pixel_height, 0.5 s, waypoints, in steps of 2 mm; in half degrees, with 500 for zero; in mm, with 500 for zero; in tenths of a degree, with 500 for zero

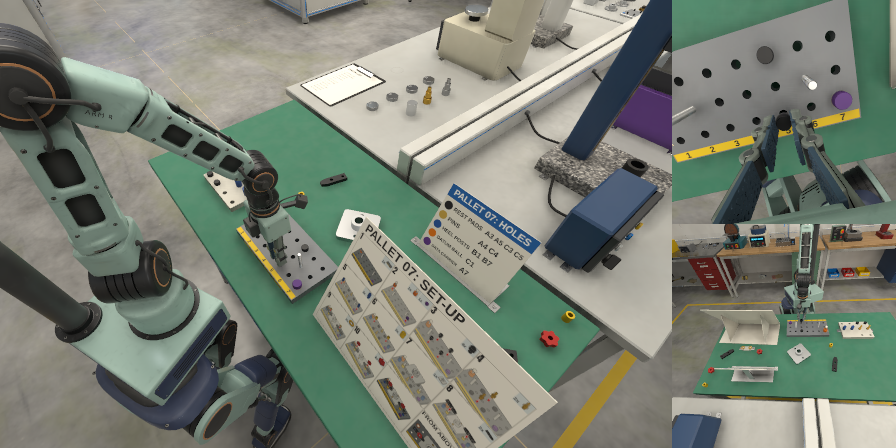R -161 727 501, 0 100 0, 61 0 -79, 19. Base. Camera 1655, -1 77 64, 100 2 0

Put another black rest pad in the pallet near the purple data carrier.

R278257458500500500481
